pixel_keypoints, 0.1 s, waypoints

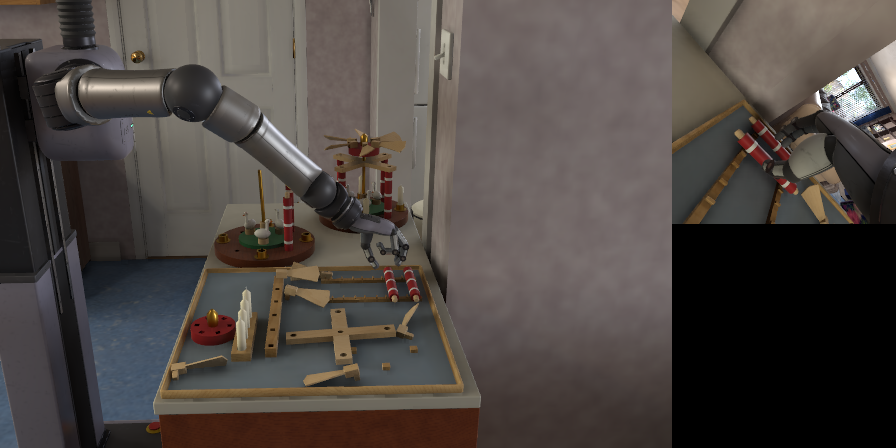R 98 72 1331, 21 91 35, 98 -21 -5, 30, tips 13 18 105, 20 61 106, 5 60 105, -8 34 55. Base. Camera 598, -1 -94 -35

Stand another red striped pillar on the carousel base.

R540488507537575507565566507t500500500i500500500m500500500r500500499 B500500500
